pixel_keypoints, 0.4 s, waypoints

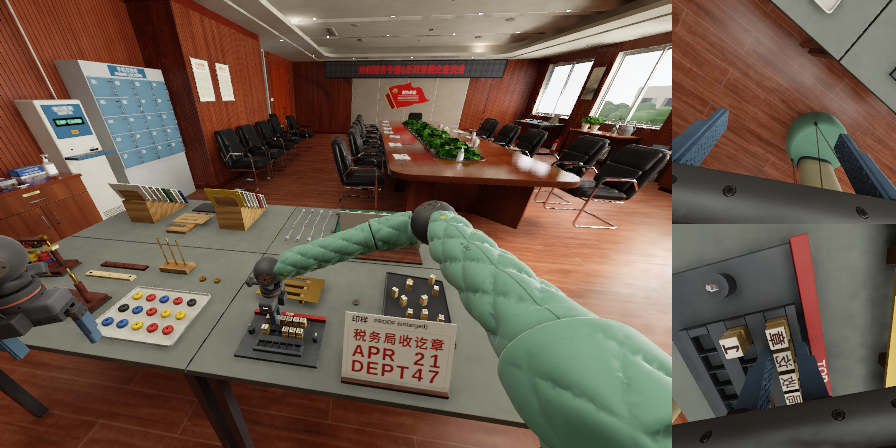R -211 327 821, -1 88 48, 14 -48 87, 24. L -562 241 472, 0 87 48, 96 -14 25, 110. Camera 735, 1 -88 -48

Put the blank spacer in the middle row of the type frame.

R434594491436639491442624492 L185613499
